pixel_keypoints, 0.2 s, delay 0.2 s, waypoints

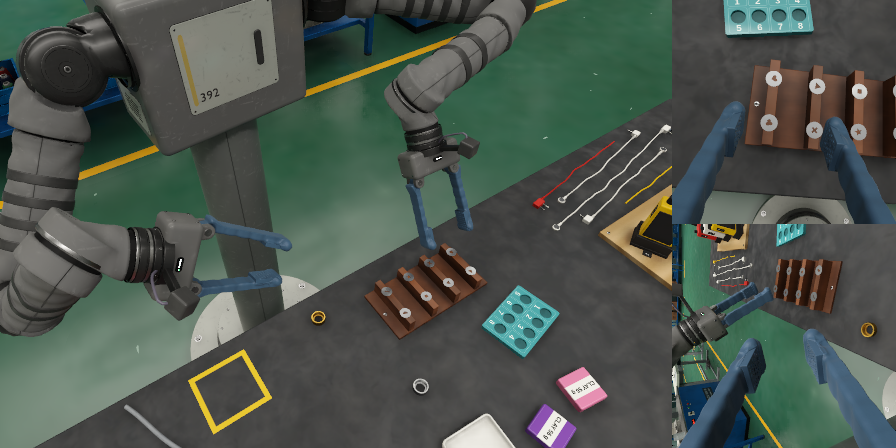R -86 50 659, 78 8 63, -28 93 23, 36. L 200 13 868, 28 91 30, -86 38 -34, 70. Camera 1600, 0 -66 -75

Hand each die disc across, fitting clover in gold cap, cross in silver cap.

R353548500442524500432580500 L596421504599523511621505496
